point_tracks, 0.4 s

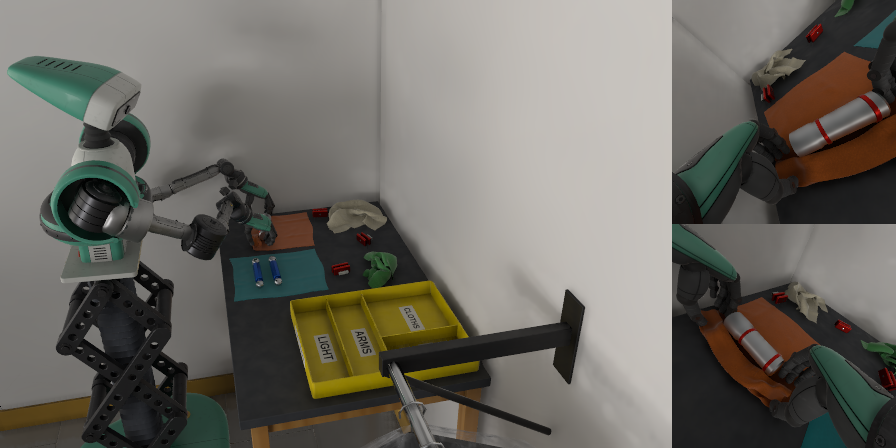R -260 54 2153, -7 78 63, 89 -23 38, 33, tips 15 23 125, 21 71 125, 4 71 126, -13 72 122, -28 74 109. L -276 -31 2314, 2 89 46, -98 11 -17, 34, tips 15 -22 124, 21 -71 125, 4 -71 125, -12 -72 121, -28 -73 110. Base. Camera 1069, -3 -88 -47
0: (257.9, 211.2, 2.078)
1: (250.6, 241.0, 2.143)
2: (265.5, 237.3, 2.163)
3: (0.015, 0.023, 0.125)
4: (0.021, 0.071, 0.125)
5: (0.004, 0.071, 0.126)
6: (-0.013, 0.072, 0.122)
7: (-0.028, 0.074, 0.109)
10: (256.3, 184.3, 2.258)
11: (251.5, 215.3, 2.309)
12: (266.3, 213.7, 2.318)
13: (0.015, -0.022, 0.124)
14: (0.021, -0.071, 0.125)
15: (0.004, -0.071, 0.125)
16: (-0.012, -0.072, 0.121)
17: (-0.028, -0.073, 0.110)
base: (0.000, 0.000, 0.000)

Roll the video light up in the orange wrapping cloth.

0: (258.5, 212.0, 2.080)
1: (252.2, 241.5, 2.147)
2: (265.0, 238.3, 2.164)
3: (0.015, 0.029, 0.125)
4: (0.021, 0.067, 0.126)
5: (0.004, 0.065, 0.126)
6: (-0.013, 0.067, 0.122)
7: (-0.028, 0.069, 0.109)
10: (256.7, 185.1, 2.259)
11: (252.8, 216.0, 2.311)
12: (265.9, 214.6, 2.319)
13: (0.015, -0.027, 0.124)
14: (0.021, -0.066, 0.125)
15: (0.004, -0.067, 0.125)
16: (-0.012, -0.067, 0.121)
17: (-0.028, -0.069, 0.110)
